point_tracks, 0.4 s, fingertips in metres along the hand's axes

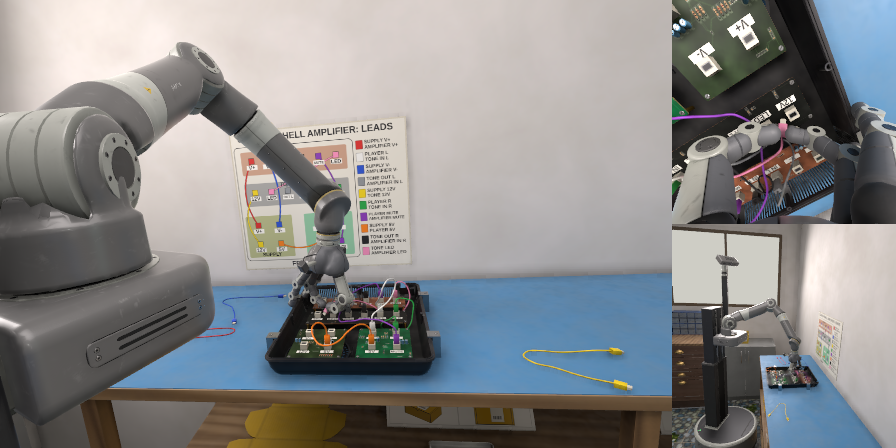R -26 218 959, -4 97 23, -76 -18 63, 4, tips 0 -16 158, 30 96 175, 0 12 160, -30 105 172. Base. Camera 437, -8 -98 -19
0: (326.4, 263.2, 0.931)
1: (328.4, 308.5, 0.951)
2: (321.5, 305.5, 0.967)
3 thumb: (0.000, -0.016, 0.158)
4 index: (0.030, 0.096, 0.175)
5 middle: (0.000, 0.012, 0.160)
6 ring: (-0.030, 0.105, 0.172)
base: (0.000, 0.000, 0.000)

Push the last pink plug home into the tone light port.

0: (326.0, 263.6, 0.933)
1: (329.5, 309.6, 0.949)
2: (320.2, 305.7, 0.970)
3 thumb: (0.000, -0.020, 0.158)
4 index: (0.030, 0.094, 0.176)
5 middle: (0.000, 0.016, 0.160)
6 ring: (-0.030, 0.104, 0.173)
